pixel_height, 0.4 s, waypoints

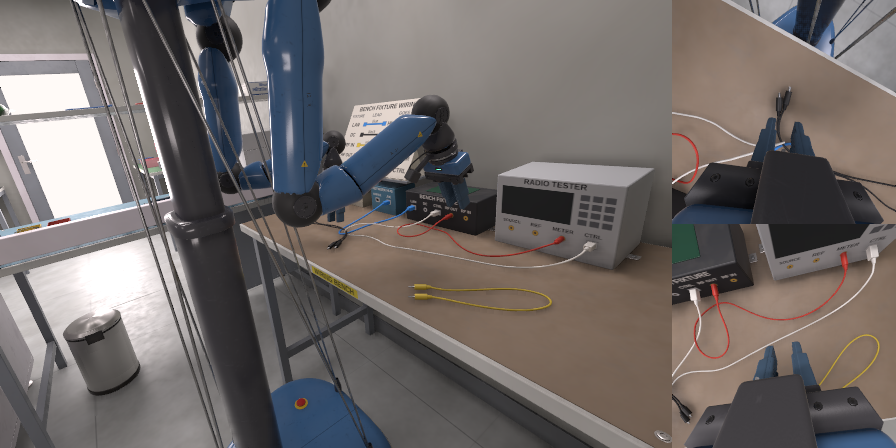R 262 239 759, 33 91 23, 58 0 -82, 24. L -36 318 969, -7 98 -19, -80 6 60, 24. Base. Camera 403, -4 33 94, 99 11 0

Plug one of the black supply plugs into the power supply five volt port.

R457200164 L330228059496511510500 B500500500
